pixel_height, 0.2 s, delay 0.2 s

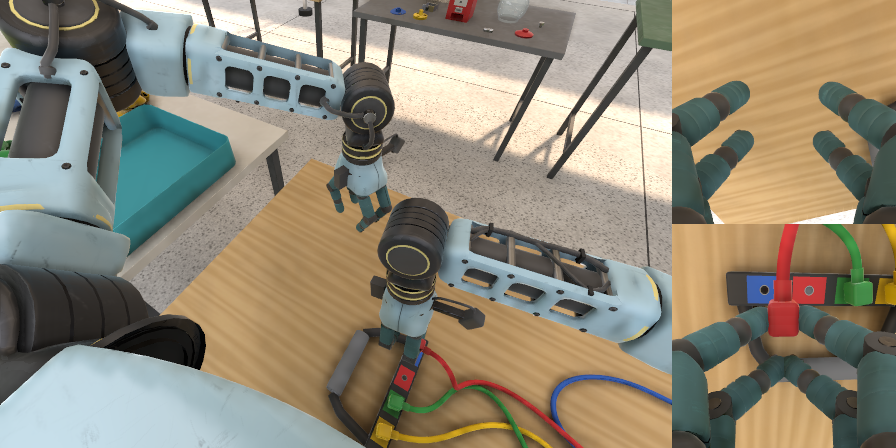R 109 484 151, 11 98 -18, -47 -10 -88, 10, tips 18 -13 129, 19 13 130, -19 4 130, -19 -4 130. L 40 428 364, 1 100 -1, 62 -1 -78, 41, tips 18 29 131, 19 -29 131, -19 -29 131, -19 28 131. Base. Camera 589, 0 79 62, 100 0 0

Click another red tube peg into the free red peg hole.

R395349096500483491490t500535476i499451448m500455446r500545447 L356210161500500501499t500500500i500500500m500499500r500500500 B500500500
